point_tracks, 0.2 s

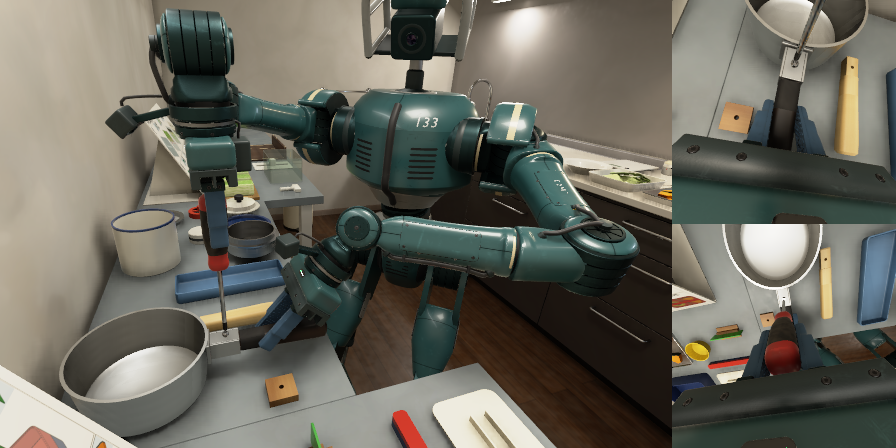R -147 9 457, -3 91 41, -36 -39 85, 29. L -103 162 545, -66 75 9, -33 -40 86, 27. Base. Camera 1280, 3 -91 -40
0: (205.8, 132.3, 0.408)
1: (218.7, 238.3, 0.436)
2: (215.1, 222.2, 0.477)
10: (319.0, 273.0, 0.535)
11: (263.5, 322.2, 0.565)
12: (268.9, 342.9, 0.525)
base: (0.000, 0.000, 0.000)

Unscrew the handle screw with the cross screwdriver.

0: (203.3, 132.1, 0.406)
1: (211.1, 233.8, 0.445)
2: (218.5, 226.7, 0.464)
10: (319.1, 273.1, 0.535)
11: (265.0, 327.9, 0.554)
12: (267.3, 336.7, 0.537)
